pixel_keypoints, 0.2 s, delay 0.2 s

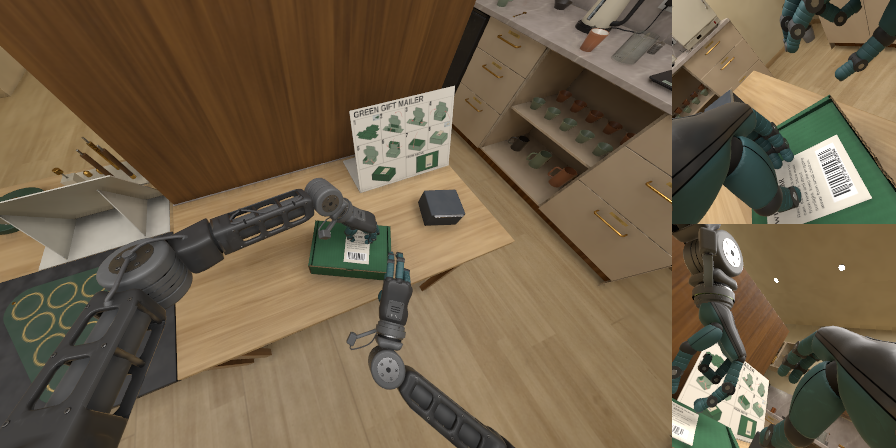R 144 112 586, 21 -53 82, 11 -82 -56, 60, tips 15 9 125, 24 84 125, 6 84 126, -10 40 66. L 73 45 685, -1 49 87, -100 1 -2, 29, tips 15 -26 124, 24 -69 125, 7 -69 125, -10 -40 65. Base. Head 0 60. Camera 1503, 0 -50 -87

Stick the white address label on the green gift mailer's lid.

R562620499556578500562545501t500500500i500500500m500500500r500500500 L527494492513524493531523493t500501500i500501500m500499500r500500501 B500500500 E500500
